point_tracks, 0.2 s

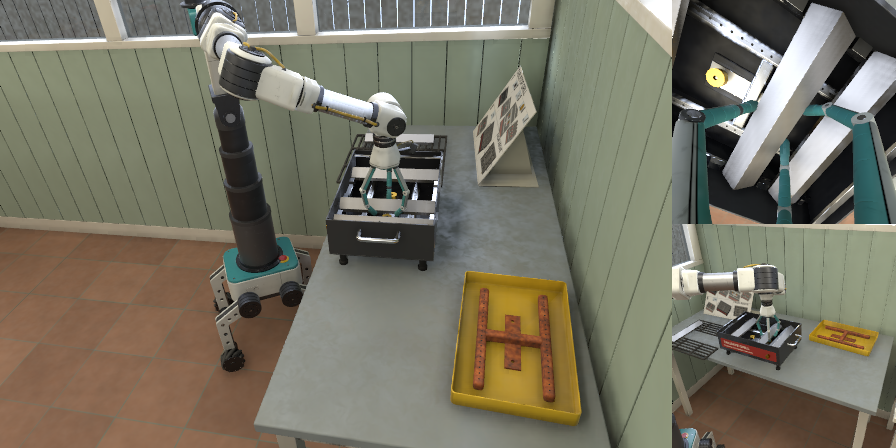R 143 -44 1433, 8 82 57, -21 58 -79, 67, tips 0 -48 199, 30 19 198, -31 19 199. Base. Camera 908, -9 -82 -57
0: (384.5, 170.1, 1.364)
1: (387.7, 199.1, 1.467)
2: (383.7, 216.1, 1.399)
3: (0.000, -0.048, 0.199)
4: (0.030, 0.019, 0.198)
5: (-0.031, 0.019, 0.199)
base: (0.000, 0.000, 0.000)

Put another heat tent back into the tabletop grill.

0: (384.7, 170.3, 1.365)
1: (387.6, 200.4, 1.463)
2: (384.3, 214.9, 1.404)
3: (0.000, -0.042, 0.199)
4: (0.029, 0.015, 0.198)
5: (-0.030, 0.015, 0.199)
